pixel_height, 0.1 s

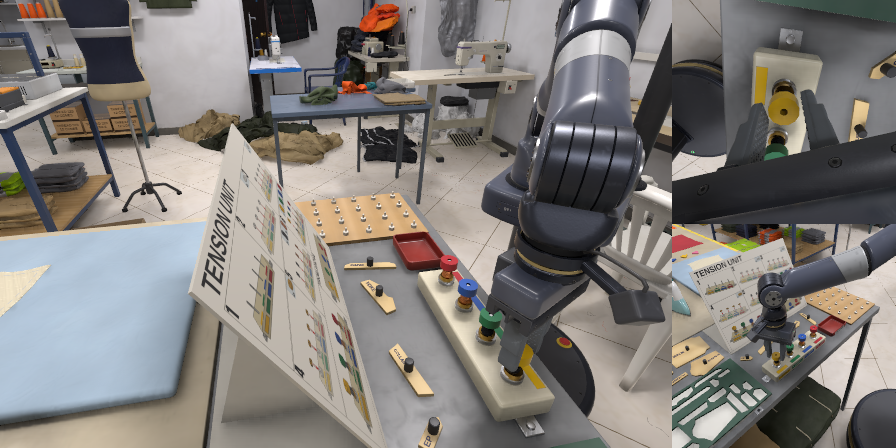R 207 341 298, 1 100 1, -82 1 -57, 33. Base. Camera 419, -1 50 87, 100 2 0

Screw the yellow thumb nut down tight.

R520348078499445500500 B500500500
